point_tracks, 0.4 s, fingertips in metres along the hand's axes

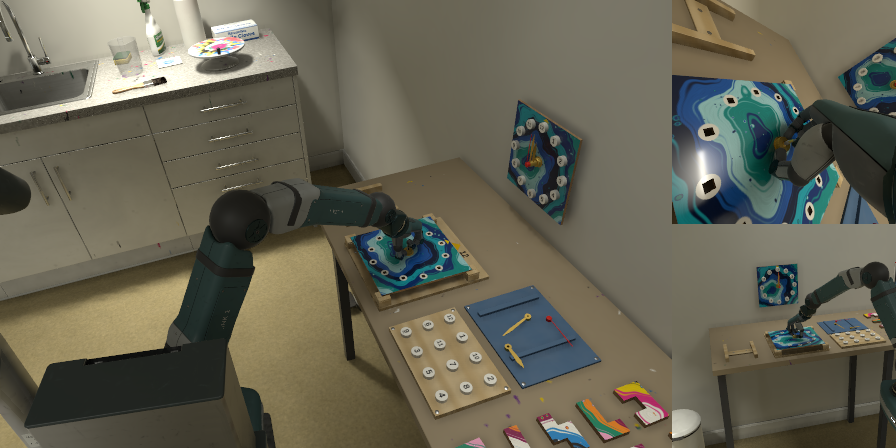R 182 75 1273, 12 81 58, 68 -49 54, 7, tips 17 33 107, 17 66 108, 6 44 74. Base. Camera 872, -9 -79 -61
0: (405.3, 214.0, 1.204)
1: (404.1, 255.8, 1.265)
2: (410.6, 250.1, 1.280)
3 thumb: (0.017, 0.033, 0.107)
4 index: (0.017, 0.066, 0.108)
5 middle: (0.006, 0.044, 0.074)
base: (0.000, 0.000, 0.000)

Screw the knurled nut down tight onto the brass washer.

0: (405.5, 214.1, 1.204)
1: (405.2, 255.1, 1.268)
2: (409.9, 250.9, 1.279)
3 thumb: (0.020, 0.051, 0.096)
4 index: (0.021, 0.047, 0.098)
5 middle: (0.006, 0.044, 0.070)
